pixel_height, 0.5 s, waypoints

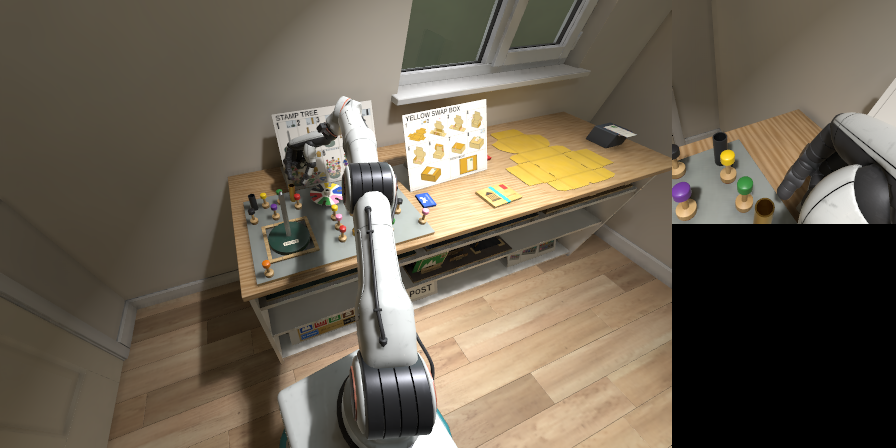R -145 573 790, -23 90 -36, -84 0 54, 23, tips 21 35 177, 22 97 178, 9 62 106, -14 57 94, -31 56 85. Camera 688, 0 72 69, 100 0 0

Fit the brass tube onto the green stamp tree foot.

R293178111500500500497t500505500i500498500m500500500r500500500l500500500
